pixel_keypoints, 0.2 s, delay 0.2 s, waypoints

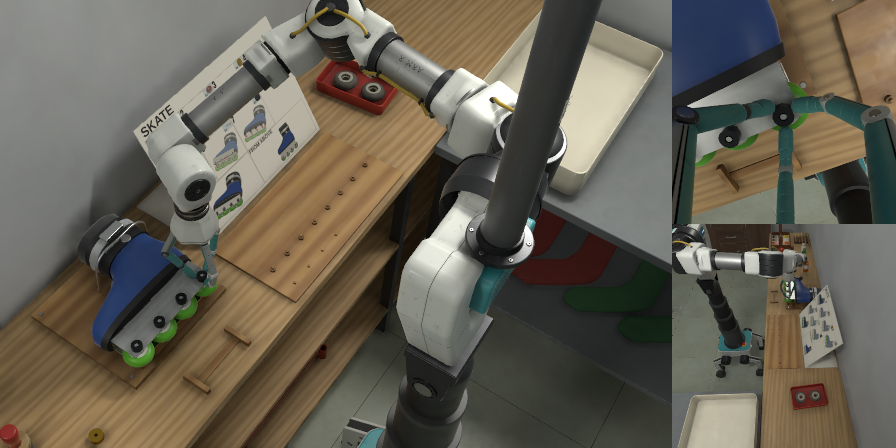R -257 96 1662, -4 60 80, 100 0 5, 22, tips 0 -17 199, 16 6 199, -15 11 200. Base. Camera 1487, 4 -60 -80

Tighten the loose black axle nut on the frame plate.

R361518500353573500379573500t500496500i503503500m496501500 B500500500
